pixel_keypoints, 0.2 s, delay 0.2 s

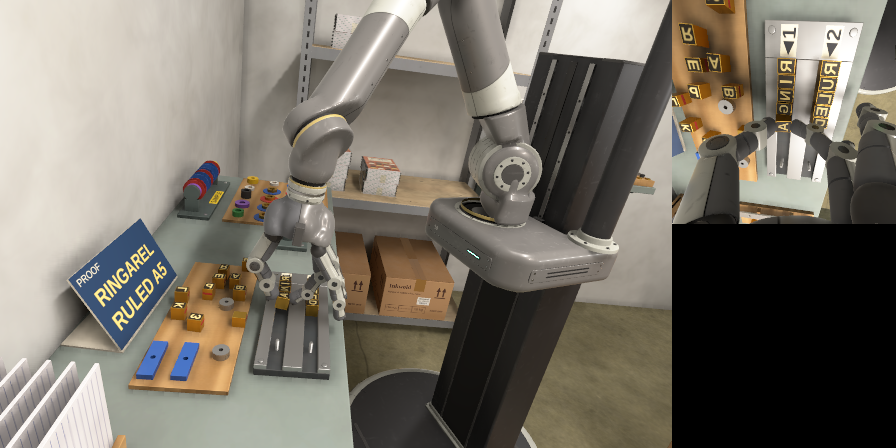R -87 115 734, -22 90 38, 97 19 12, 16, tips 0 -22 175, 30 102 174, 0 18 178, -30 96 176. Base. Camera 463, 13 -91 -39

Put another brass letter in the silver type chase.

R462509504442600505455603502t500511496i500500500m500483493r500500500 B500500500
